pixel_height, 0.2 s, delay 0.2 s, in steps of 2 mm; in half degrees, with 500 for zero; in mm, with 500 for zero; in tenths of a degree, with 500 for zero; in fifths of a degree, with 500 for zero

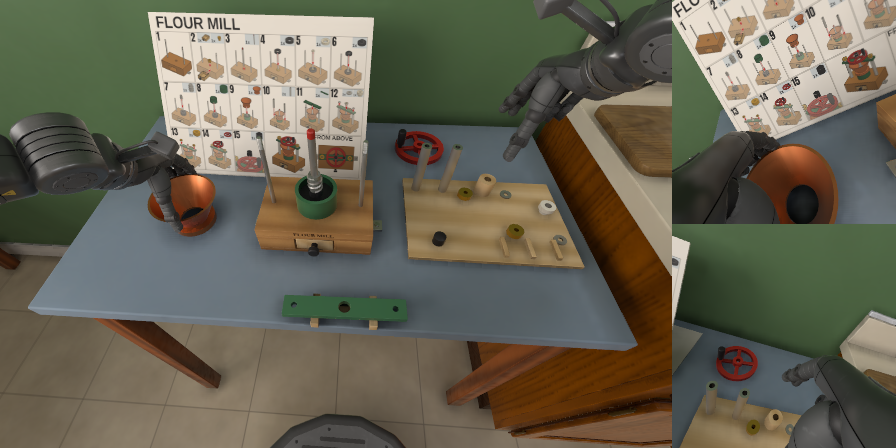R 255 284 397, -25 97 8, 32 0 95, 96, tips 15 -12 123, 23 103 125, 7 106 126, -10 40 66, -22 39 60. L -279 423 386, 14 99 1, 11 -1 -99, 96, tips 16 15 122, 21 -113 120, 4 -107 125, -12 -105 121, -27 -99 105. Base. Head 4 45. Camera 1287, -1 79 61, 100 1 0

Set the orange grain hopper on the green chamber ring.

R510126502t500500500i500503499m500500500r500500500l500500500 L180192439501500500498t499488502i500511503m500507501r500503501l500497498 B500500500
